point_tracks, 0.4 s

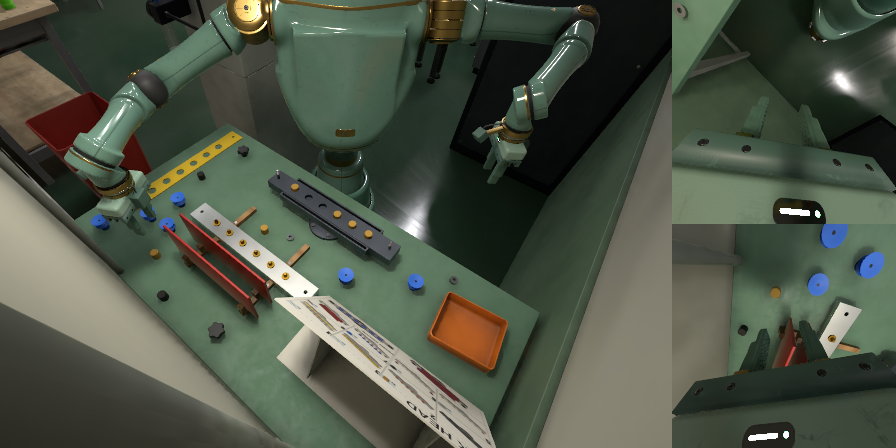R -456 -5 796, -2 58 81, 14 -80 58, 42. L 408 -137 880, -2 59 81, 5 -81 59, 42. Base. Camera 1657, 2 -58 -81
0: (118.2, 187.3, 0.699)
1: (137.5, 231.6, 0.778)
2: (149.9, 210.7, 0.814)
10: (510.4, 134.6, 0.783)
11: (487.3, 162.8, 0.898)
12: (492.6, 179.7, 0.862)
base: (0.000, 0.000, 0.000)

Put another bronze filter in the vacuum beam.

0: (120.5, 212.5, 0.756)
1: (137.6, 251.5, 0.835)
2: (149.2, 231.2, 0.871)
10: (510.4, 134.7, 0.783)
11: (487.4, 162.8, 0.898)
12: (492.6, 179.8, 0.862)
